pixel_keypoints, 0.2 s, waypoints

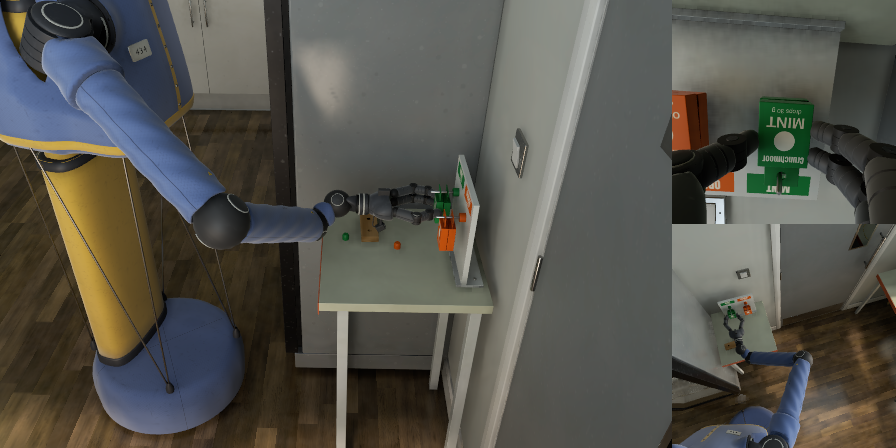R 268 -51 1691, 100 2 0, 1 -58 82, 49, tips 0 -36 177, 15 35 178, -15 35 178. Base. Camera 1073, 0 -81 -58

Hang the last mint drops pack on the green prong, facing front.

R552471501595481503594463499t500499500i500501500m500501500 B500500500
